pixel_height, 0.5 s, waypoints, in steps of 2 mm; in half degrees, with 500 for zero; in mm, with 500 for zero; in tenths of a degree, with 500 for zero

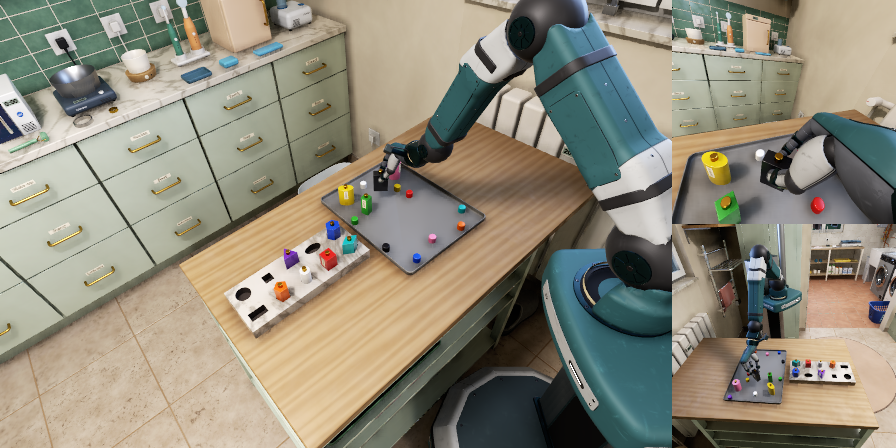R 65 699 859, -51 86 4, 8 0 100, 8, tips 15 30 124, 16 62 126, 6 44 66. Base. Camera 1550, -6 72 70, 100 9 0

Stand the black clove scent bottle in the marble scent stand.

R356176460500479500492t500505499i501496498m500500500 B500500500
